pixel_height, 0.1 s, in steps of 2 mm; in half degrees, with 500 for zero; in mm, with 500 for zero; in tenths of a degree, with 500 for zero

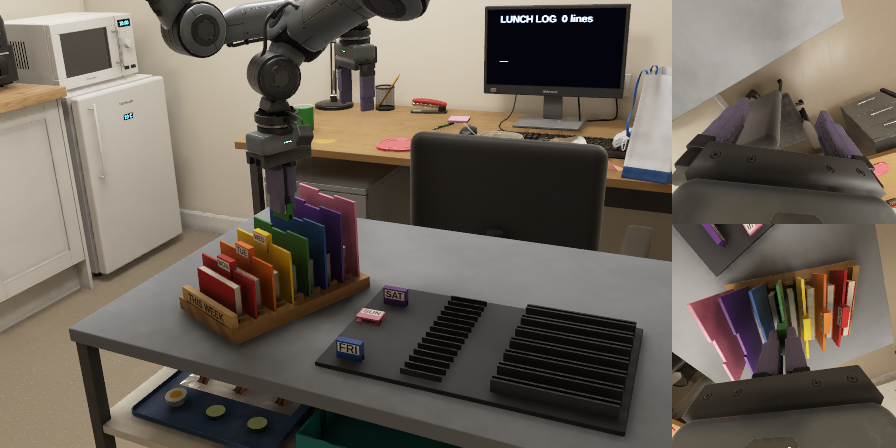R -103 396 1127, 0 100 0, -75 0 -66, 11. L 31 322 1563, 0 100 0, -42 0 91, 94. Base. Camera 1410, -1 36 93, 100 4 0

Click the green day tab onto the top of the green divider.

R278206502500502500489 L355100544500500500500
